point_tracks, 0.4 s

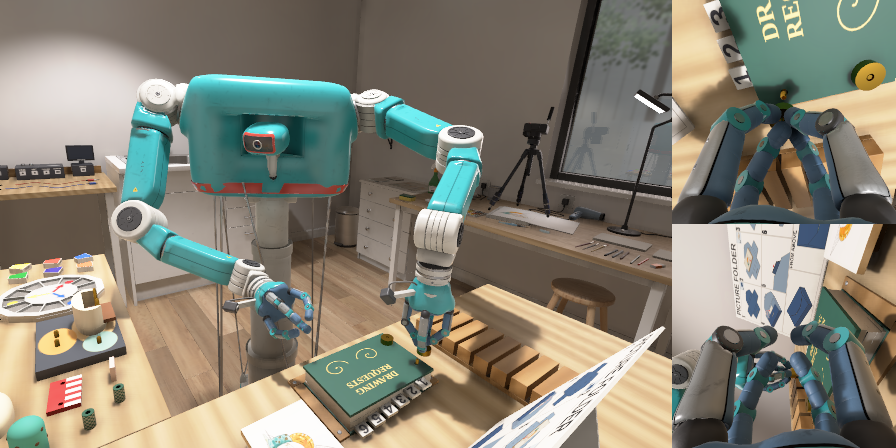R -64 181 669, 63 28 -72, 44 64 64, 20, tips 0 -17 123, 17 0 123, 0 17 123, -17 0 123. L 162 216 677, -5 96 29, -92 -15 36, 0, tips 0 10 123, 13 0 124, 0 -1 117, -14 0 124. Base. Camera 477, 5 -96 -29
0: (266.7, 294.6, 0.756)
1: (294.1, 317.2, 0.656)
2: (305.1, 327.6, 0.682)
3: (0.000, -0.017, 0.123)
4: (0.017, 0.000, 0.123)
5: (0.000, 0.017, 0.123)
6: (-0.017, 0.000, 0.123)
10: (431.0, 281.1, 0.642)
11: (417.7, 339.2, 0.680)
12: (428.6, 342.2, 0.673)
13: (0.000, 0.010, 0.123)
14: (0.013, 0.000, 0.124)
15: (0.000, -0.001, 0.117)
16: (-0.014, 0.000, 0.124)
base: (0.000, 0.000, 0.000)

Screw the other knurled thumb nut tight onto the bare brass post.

0: (266.7, 294.5, 0.756)
1: (294.1, 317.3, 0.657)
2: (305.1, 327.5, 0.682)
5: (0.000, 0.016, 0.123)
10: (428.0, 283.4, 0.641)
11: (414.9, 341.5, 0.679)
12: (425.9, 344.5, 0.672)
13: (0.000, -0.001, 0.117)
14: (-0.004, 0.000, 0.114)
16: (0.003, 0.000, 0.114)
